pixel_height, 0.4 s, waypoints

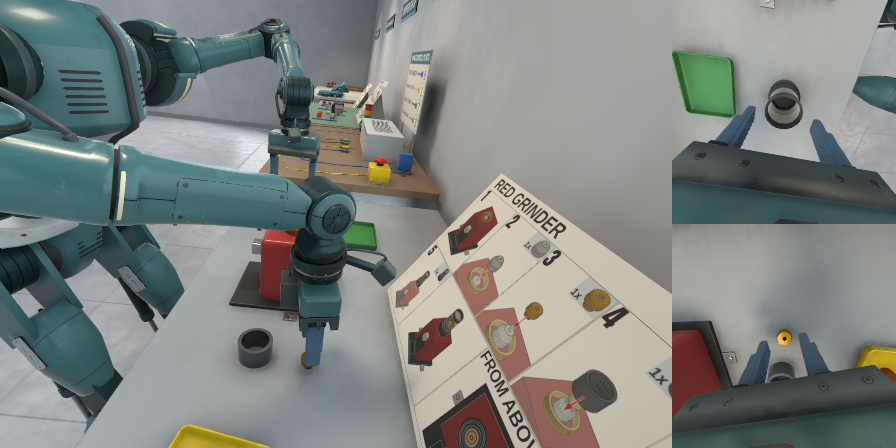R 3 363 366, 1 100 0, 15 0 -99, 41. L -75 280 788, 1 100 0, -99 1 13, 77. Base. Camera 408, 5 43 90, 99 -11 0

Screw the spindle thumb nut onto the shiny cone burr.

R309357014500500500500 L292183127500500500500 B500500500
